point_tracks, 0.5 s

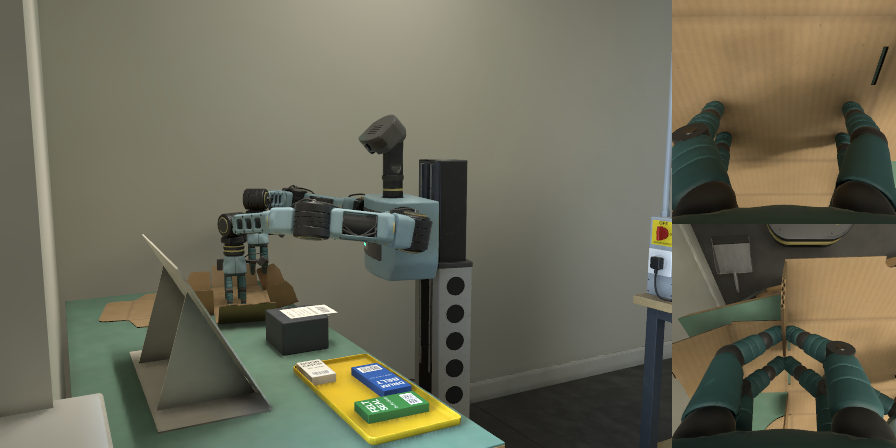R -241 142 1887, 2 99 13, 22 13 -97, 0, tips 19 -5 130, 19 7 130, -19 5 130, -19 -4 130. L -288 220 1733, 1 99 13, 22 12 -97, 112, tips 19 66 132, 19 -67 130, -19 -67 131, -19 66 131. Base. Camera 456, -1 -99 -13
0: (256.2, 230.6, 1.871)
1: (257.2, 268.0, 1.896)
2: (257.8, 269.3, 1.877)
3: (0.019, -0.005, 0.130)
4: (0.019, 0.007, 0.130)
5: (-0.019, 0.005, 0.130)
6: (-0.019, -0.004, 0.130)
10: (233.3, 258.4, 1.718)
11: (236.0, 305.5, 1.670)
12: (233.1, 294.3, 1.797)
13: (0.019, 0.066, 0.132)
14: (0.019, -0.067, 0.130)
15: (-0.019, -0.067, 0.131)
16: (-0.019, 0.066, 0.131)
base: (0.000, 0.000, 0.000)

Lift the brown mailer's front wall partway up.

0: (234.6, 242.0, 1.855)
1: (235.7, 279.7, 1.880)
2: (236.1, 281.1, 1.861)
3: (0.019, 0.023, 0.110)
4: (0.019, -0.035, 0.094)
5: (-0.019, -0.034, 0.094)
6: (-0.019, 0.035, 0.094)
10: (233.4, 261.1, 1.720)
11: (236.2, 307.8, 1.676)
12: (233.6, 297.1, 1.794)
13: (0.019, 0.064, 0.132)
14: (0.019, -0.066, 0.131)
15: (-0.019, -0.066, 0.131)
16: (-0.019, 0.062, 0.133)
base: (0.000, 0.000, -0.001)
